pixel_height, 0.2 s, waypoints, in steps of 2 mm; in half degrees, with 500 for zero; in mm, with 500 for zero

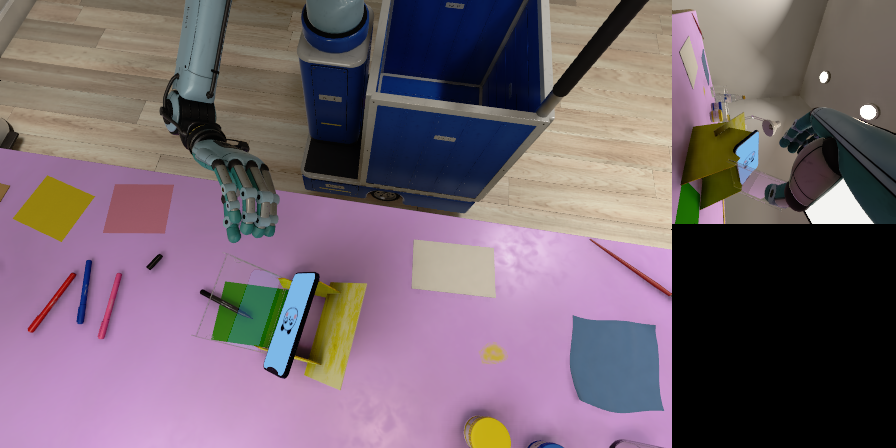R -146 542 193, 11 27 -96, 75 -66 -10, 62, tips 17 16 148, 25 96 149, 5 96 149, -15 97 144, -33 99 130. Camera 1446, -1 94 35, 100 1 0

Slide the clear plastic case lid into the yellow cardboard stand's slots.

R256205455500500500501t500499500i500500500m500500500r500500500l500500500
